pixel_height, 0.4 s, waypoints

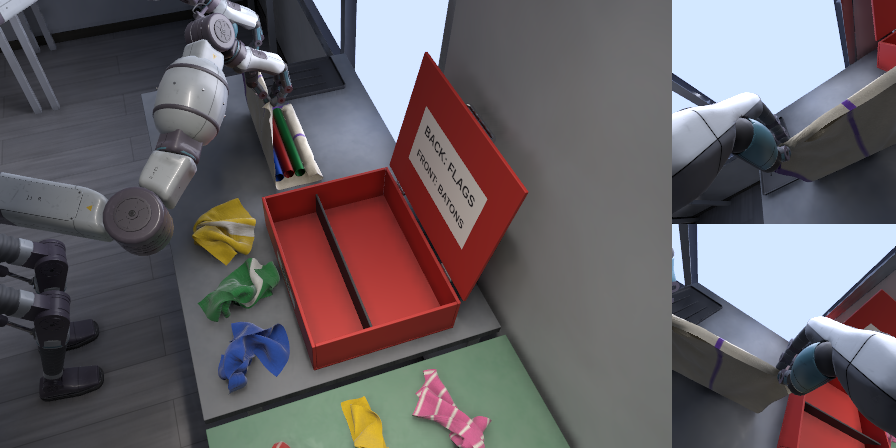R -172 963 1183, 1 100 0, 94 -1 33, 0, tips 21 54 151, 30 69 154, 6 67 152. L -258 1000 1429, 1 100 1, -95 1 -32, 0, tips 22 -52 150, 29 -72 154, 6 -67 151. Base. Camera 1254, 0 78 63, 100 0 0

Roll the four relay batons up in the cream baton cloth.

R268095297t503521491i499481492m500497499 L246049260t502479491i500520492m500503498 B500500500
